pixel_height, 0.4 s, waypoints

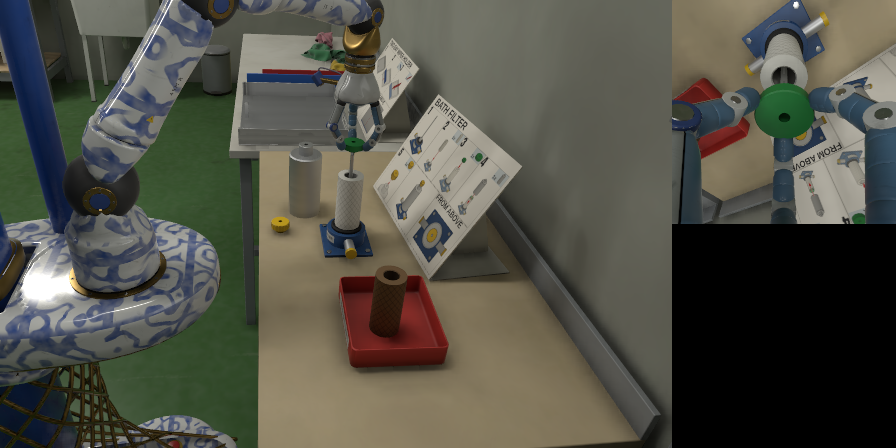R 64 437 1016, 1 100 0, 83 0 56, 43, tips 0 -29 146, 26 15 146, -25 14 147. Base. Camera 691, 3 54 84, 100 -6 0

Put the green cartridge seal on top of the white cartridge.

R353144245500500500486t500508497i490494497m510495496 B500499500
